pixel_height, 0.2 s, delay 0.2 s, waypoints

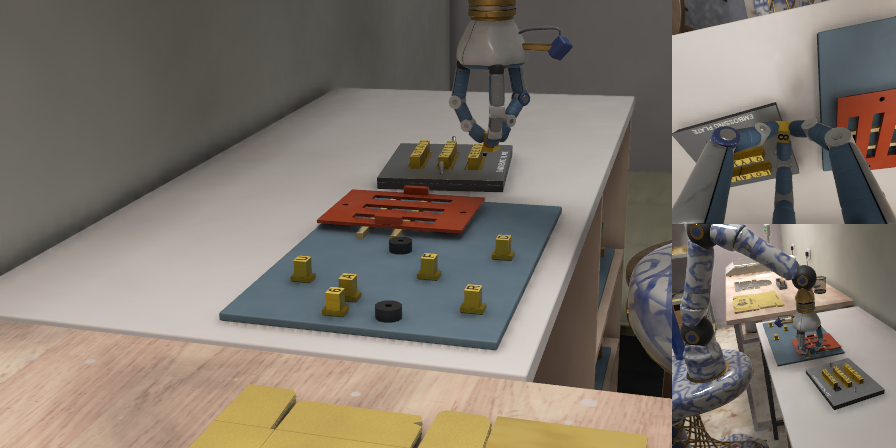R 191 313 1340, 0 100 0, -86 0 -51, 13, tips 0 -15 145, 12 8 145, -12 7 144. Base. Camera 395, -1 31 95, 100 3 0

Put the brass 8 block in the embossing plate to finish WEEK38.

R481115081501607500488t500504498i492495496m506497497 B500500500
